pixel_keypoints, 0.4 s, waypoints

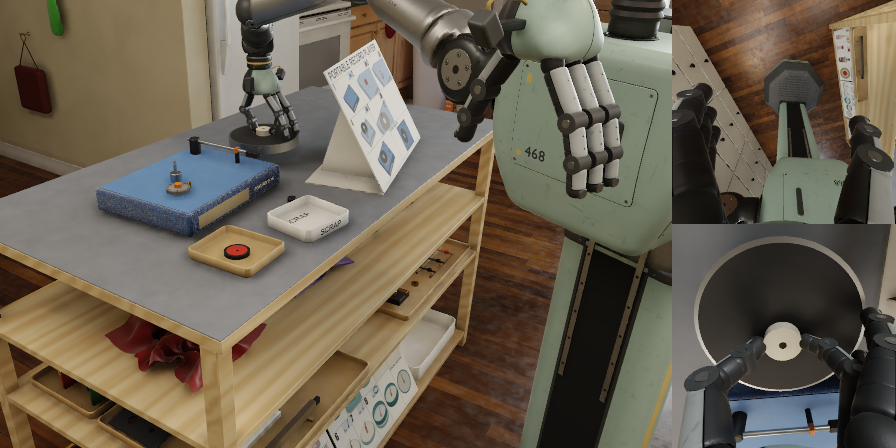R -179 -241 1539, 2 91 42, 90 17 -40, 31, tips 0 -26 144, 23 78 146, 0 22 146, -23 77 145. L 177 -71 579, -3 89 45, -58 -38 72, 126, tips 0 76 145, 23 -74 147, 0 -74 147, -23 -74 147. Camera 573, 3 -89 -45

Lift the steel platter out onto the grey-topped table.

R424312513422381511434383515t500525490i500500500m500464482r500500500 L710188499630356499755425499
